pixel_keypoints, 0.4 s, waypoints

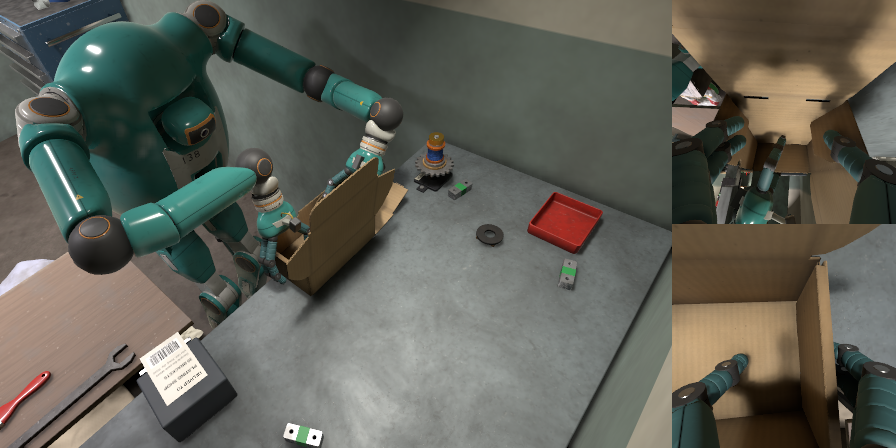R -90 86 952, 29 84 45, -68 52 -52, 79, tips 0 -48 146, 12 48 147, -12 47 147. L 24 -29 1013, -37 90 23, 74 43 -52, 86, tips 0 53 145, 12 -51 147, -12 -50 147. Base. Camera 1614, -10 -68 -72

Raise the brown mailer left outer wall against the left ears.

R441493511476544512440584505t500491500i500500500m500500500 L521418488521506485484475491t500505500i500499500m500493499 B500500500
